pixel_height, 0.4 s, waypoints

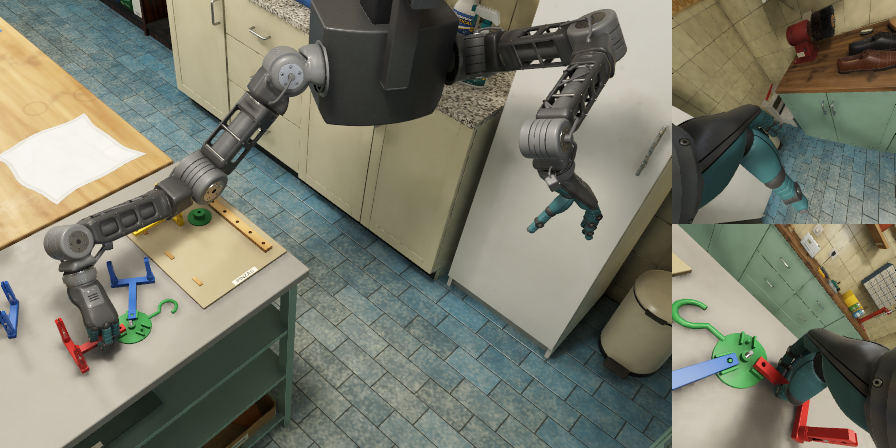R -407 1125 720, -15 98 -13, 68 1 -73, 11, tips 15 33 124, 24 59 125, 5 58 125, -10 43 56. L 512 833 825, -7 99 -7, -100 -7 -2, 96, tips 15 12 123, 21 -106 124, 4 -106 125, -13 -107 122. Base. Camera 1149, 6 72 70, 100 -8 0

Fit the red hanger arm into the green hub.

R103339015500499501489t501517495i498493498m501490495r500500500 L560229316 B500500500
